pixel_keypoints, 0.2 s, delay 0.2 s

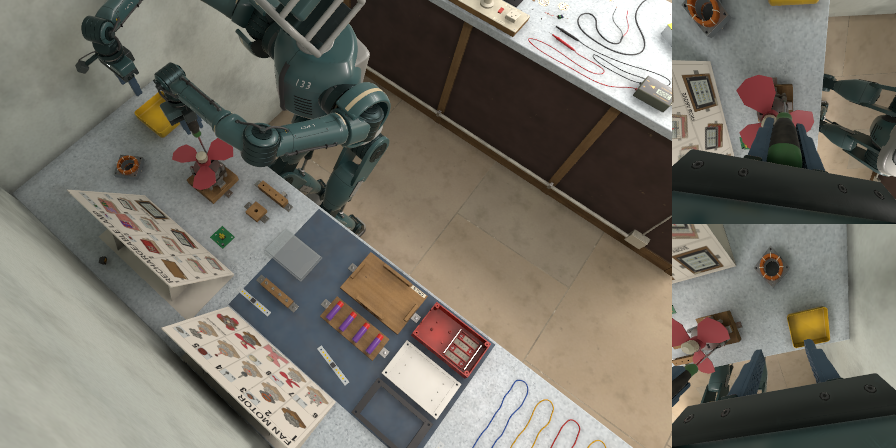R -602 -406 1405, 0 40 92, -76 -59 26, 56. L -416 -284 1401, 0 40 92, 83 -52 22, 29. Base. Camera 1422, 0 -40 -92

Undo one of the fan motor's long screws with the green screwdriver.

R278248500 L345317500358351500357360501 B500500500
